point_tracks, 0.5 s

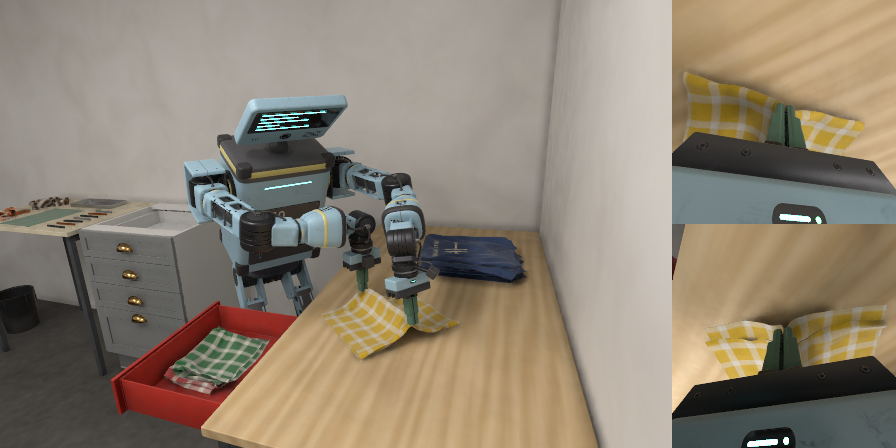R 84 197 1309, 5 96 28, 86 -18 47, 2. L 202 251 1096, 15 98 11, -86 19 -48, 2. Base. Camera 1448, -5 -96 -29
0: (360.6, 249.8, 1.275)
1: (358.8, 286.6, 1.303)
2: (364.7, 284.8, 1.314)
10: (405.4, 274.1, 1.084)
11: (408.4, 319.6, 1.091)
12: (414.9, 317.1, 1.102)
base: (0.000, 0.000, 0.000)

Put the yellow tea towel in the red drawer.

0: (360.2, 239.8, 1.267)
1: (359.0, 277.2, 1.294)
2: (364.5, 275.6, 1.304)
10: (405.1, 263.2, 1.075)
11: (408.3, 309.0, 1.083)
12: (414.2, 306.8, 1.093)
